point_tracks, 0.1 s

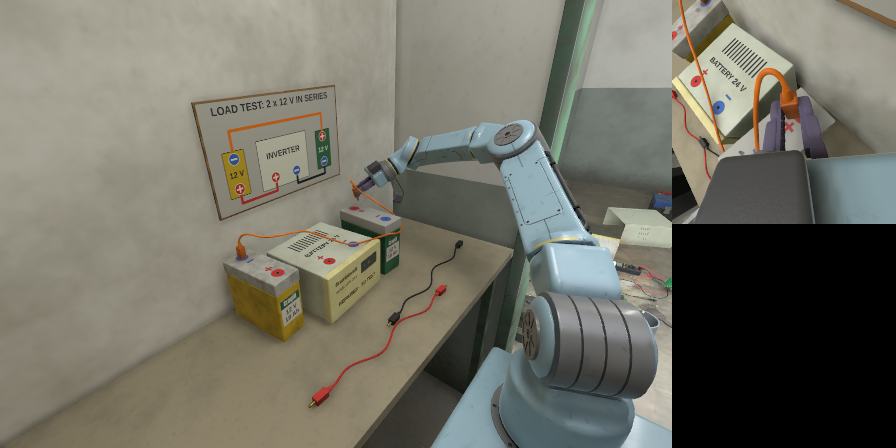R 68 -100 980, -82 57 9, -20 -42 89, 15. Base. Camera 576, -6 -90 -44
0: (390.9, 166.6, 0.969)
1: (359.2, 191.7, 0.965)
2: (356.2, 187.9, 0.995)
base: (0.000, 0.000, 0.000)

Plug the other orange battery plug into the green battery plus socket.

0: (391.0, 168.7, 0.975)
1: (358.1, 191.7, 0.974)
2: (356.4, 189.6, 0.992)
